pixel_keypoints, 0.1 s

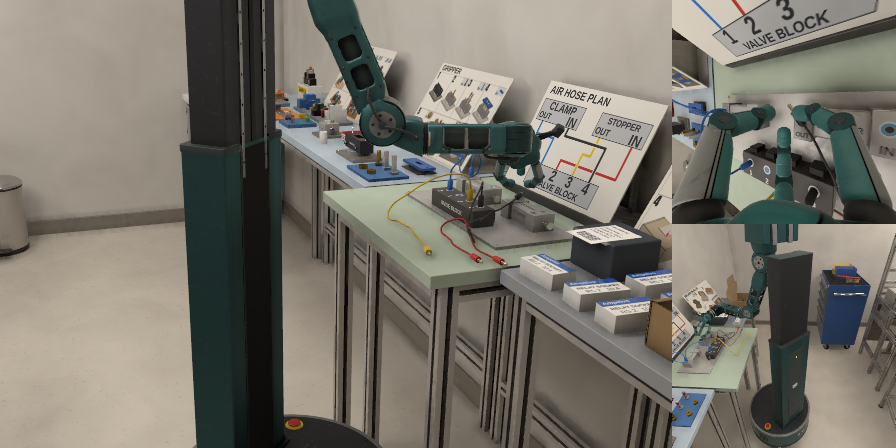R 419 -104 1746, 21 54 82, -22 84 -50, 24, tips 0 -21 152, 17 10 152, -18 10 153. Base. Camera 535, 1 -95 -31

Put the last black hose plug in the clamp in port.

R678392498684419500680447501t500500500i500500500m500500500 B500500500
